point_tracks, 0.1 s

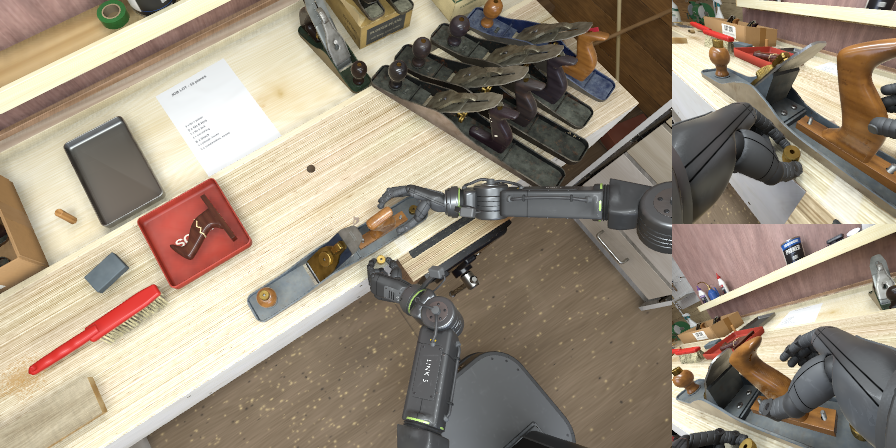R 120 -15 935, -74 61 27, -58 -79 17, 52, tips 13 8 105, 17 72 105, 3 73 105, -10 84 103, -23 87 86. L 102 85 978, -2 -50 87, 100 -4 0, 10, tips 14 -24 105, 13 -56 106, 5 -37 62, -8 -34 56, -18 -33 50. Base. Camera 968, -1 -31 -95
0: (436.6, 180.1, 0.902)
1: (401.5, 229.4, 0.928)
2: (380.9, 202.6, 0.941)
3: (0.013, 0.008, 0.105)
4: (0.017, 0.072, 0.105)
5: (0.003, 0.073, 0.105)
6: (-0.010, 0.084, 0.103)
7: (-0.023, 0.087, 0.086)
10: (387.2, 295.6, 0.875)
11: (387.1, 260.7, 0.978)
12: (373.8, 261.2, 0.978)
13: (0.014, -0.024, 0.105)
14: (0.013, -0.056, 0.106)
15: (0.005, -0.037, 0.062)
16: (-0.008, -0.034, 0.056)
17: (-0.018, -0.033, 0.050)
base: (0.000, 0.000, 0.000)

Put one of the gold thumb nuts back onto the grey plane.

0: (450.0, 170.0, 0.893)
1: (414.4, 220.1, 0.921)
2: (393.3, 193.1, 0.933)
6: (-0.010, 0.085, 0.103)
7: (-0.023, 0.088, 0.086)
10: (387.3, 295.4, 0.876)
11: (385.0, 260.6, 0.979)
12: (376.1, 261.0, 0.979)
13: (0.013, -0.030, 0.105)
14: (0.014, -0.050, 0.106)
15: (0.005, -0.036, 0.063)
16: (-0.008, -0.034, 0.055)
17: (-0.017, -0.033, 0.050)
